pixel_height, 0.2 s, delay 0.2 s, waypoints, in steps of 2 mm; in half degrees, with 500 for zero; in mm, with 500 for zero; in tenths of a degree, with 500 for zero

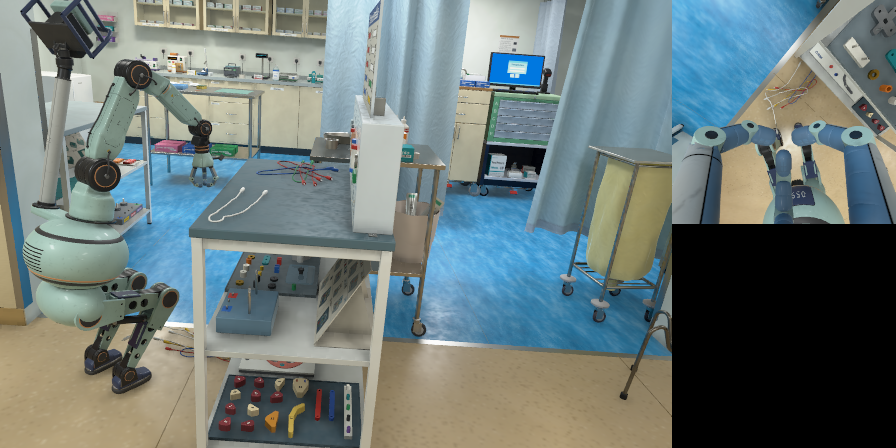R -522 602 2106, 6 100 1, 20 0 -98, 21, tips 0 -19 133, 16 9 133, -16 9 133. Base. Camera 1336, 2 33 94, 100 -7 0

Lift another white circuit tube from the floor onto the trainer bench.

R193208310501489503499t500500500i500500500m500500500 B500500500
